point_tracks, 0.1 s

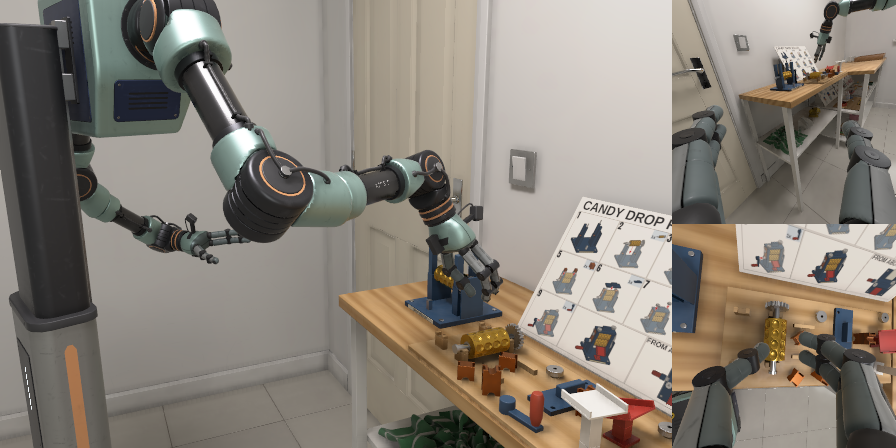R 253 116 1014, 49 85 19, 47 -7 -88, 32, tips 0 -25 146, 12 24 146, -12 24 147. L -281 63 1519, 90 10 -42, -42 40 -81, 126, tips 0 75 145, 12 -74 147, -12 -74 147. Base. Camera 1339, -2 -97 -23
0: (447.3, 230.8, 0.991)
1: (467.7, 287.9, 1.037)
2: (487.9, 288.9, 0.991)
3: (0.000, -0.025, 0.146)
4: (0.012, 0.024, 0.146)
5: (-0.012, 0.024, 0.147)
10: (193.1, 241.5, 1.569)
11: (213.0, 259.1, 1.460)
12: (244.3, 235.2, 1.579)
13: (0.000, 0.075, 0.145)
14: (0.012, -0.074, 0.147)
15: (-0.012, -0.074, 0.147)
base: (0.000, 0.000, 0.000)

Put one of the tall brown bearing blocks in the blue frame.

0: (450.3, 240.0, 0.947)
1: (471.3, 299.3, 0.993)
2: (486.3, 305.5, 0.942)
4: (0.012, 0.024, 0.147)
